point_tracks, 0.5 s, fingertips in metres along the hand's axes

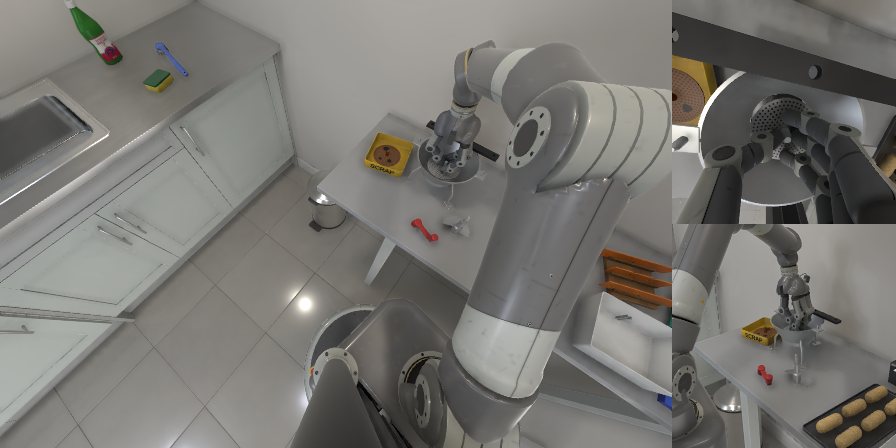R 344 -200 768, 14 49 86, 87 36 -34, 9, tips 0 -13 175, 30 7 176, 0 19 178, -30 5 176. Camera 1577, 0 -43 -90
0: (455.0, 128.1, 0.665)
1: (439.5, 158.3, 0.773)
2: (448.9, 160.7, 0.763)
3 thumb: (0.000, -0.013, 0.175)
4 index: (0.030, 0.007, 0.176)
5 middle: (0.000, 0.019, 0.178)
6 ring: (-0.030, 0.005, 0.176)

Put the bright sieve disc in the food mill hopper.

0: (454.0, 130.5, 0.673)
1: (439.6, 160.4, 0.780)
2: (446.0, 162.1, 0.773)
3 thumb: (0.000, -0.008, 0.173)
4 index: (0.030, 0.006, 0.176)
5 middle: (0.000, 0.011, 0.175)
